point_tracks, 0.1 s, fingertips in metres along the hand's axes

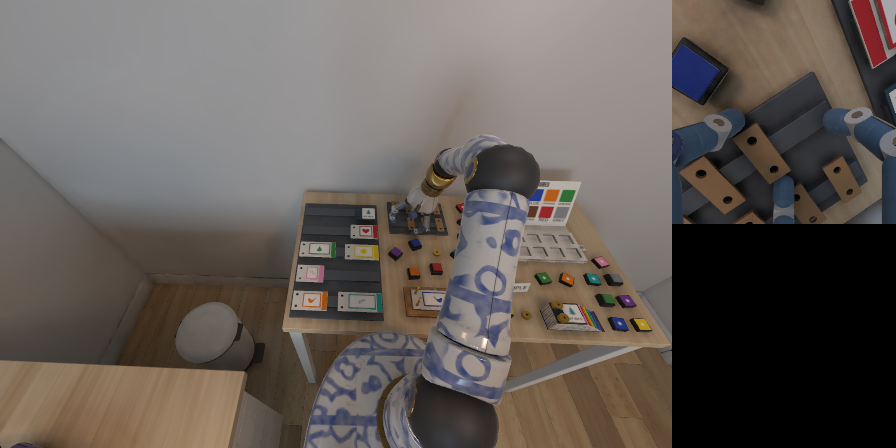R 230 -7 924, -25 60 76, -45 -77 46, 68, tips 0 -43 147, 37 21 147, -36 21 146. Base. Camera 742, 0 -62 -78
0: (423.7, 196.0, 0.832)
1: (413.4, 231.4, 0.903)
2: (398.1, 210.6, 0.944)
3 thumb: (0.000, -0.043, 0.147)
4 index: (0.037, 0.021, 0.147)
5 middle: (-0.036, 0.021, 0.146)
base: (0.000, 0.000, 0.000)

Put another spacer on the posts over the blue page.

0: (423.6, 196.0, 0.832)
1: (413.6, 231.6, 0.903)
2: (398.0, 210.4, 0.944)
3 thumb: (0.000, -0.042, 0.146)
5 middle: (-0.038, 0.022, 0.146)
